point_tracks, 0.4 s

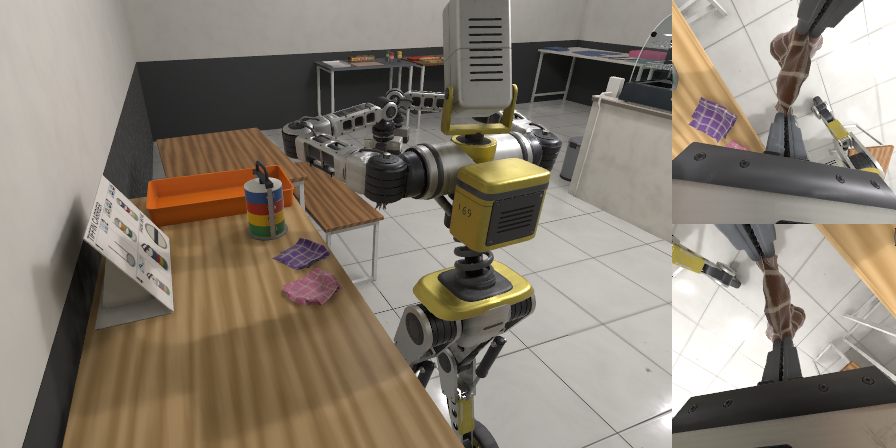R 181 -210 1453, -3 91 41, -96 -14 25, 2. L 147 -159 1359, 3 84 54, 96 13 -26, 3. Base. Camera 760, 0 -88 -48
0: (391.3, 125.6, 1.404)
1: (391.6, 161.5, 1.450)
2: (385.2, 160.8, 1.455)
10: (382.5, 136.9, 1.294)
11: (384.9, 173.2, 1.356)
12: (377.8, 172.4, 1.362)
base: (0.000, 0.000, 0.000)

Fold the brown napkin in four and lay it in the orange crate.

0: (391.2, 125.7, 1.404)
1: (391.7, 161.6, 1.450)
2: (385.0, 160.9, 1.456)
10: (382.3, 137.0, 1.295)
11: (384.3, 173.2, 1.357)
12: (378.1, 172.5, 1.362)
base: (0.098, -0.001, -0.012)
